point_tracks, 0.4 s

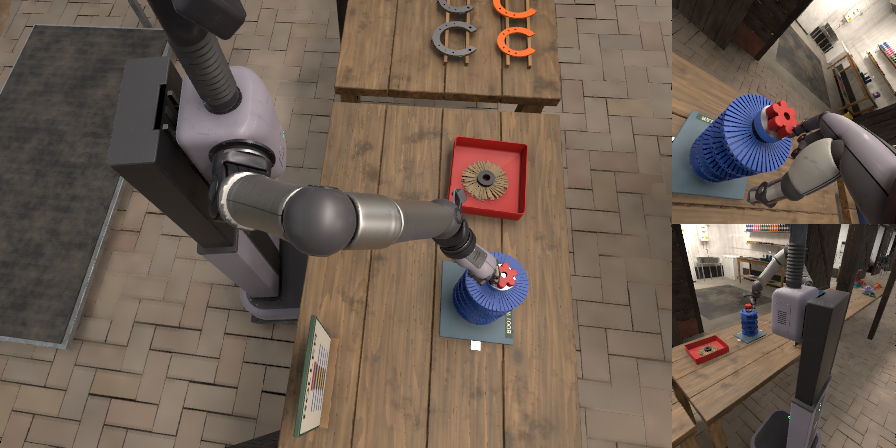R 284 93 894, 9 37 92, 83 49 -27, 51, tips 12 -2 105, 8 87 103, 5 37 62, -9 34 56. Base. Camera 1141, -8 -37 -92
0: (487.1, 250.1, 0.784)
1: (457.6, 259.6, 0.904)
2: (489.3, 277.4, 0.885)
3: (0.012, -0.002, 0.105)
4: (0.008, 0.087, 0.103)
5: (0.005, 0.037, 0.062)
6: (-0.009, 0.034, 0.056)
base: (0.000, 0.000, 0.000)

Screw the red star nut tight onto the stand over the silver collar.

0: (502.1, 239.0, 0.790)
1: (471.5, 252.3, 0.908)
2: (501.9, 264.8, 0.893)
3: (0.013, -0.003, 0.104)
4: (0.013, 0.074, 0.106)
base: (0.000, 0.001, 0.003)
